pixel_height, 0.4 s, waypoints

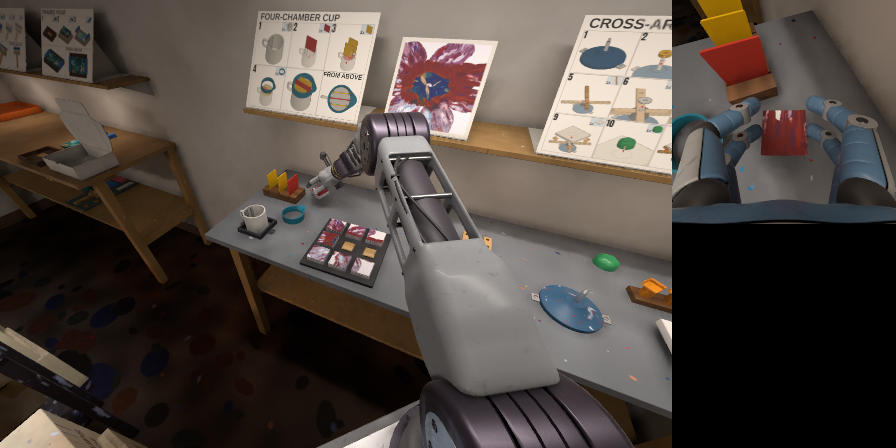R -73 561 902, -53 70 49, 68 1 73, 50, tips 18 -33 147, 18 33 147, -18 35 147, -18 -35 147. Base. Head -20 40. Camera 625, 0 64 77, 100 0 0

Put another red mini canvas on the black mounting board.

R324187085493557496503t500499500i500501500m500499500r500502500 B500500500
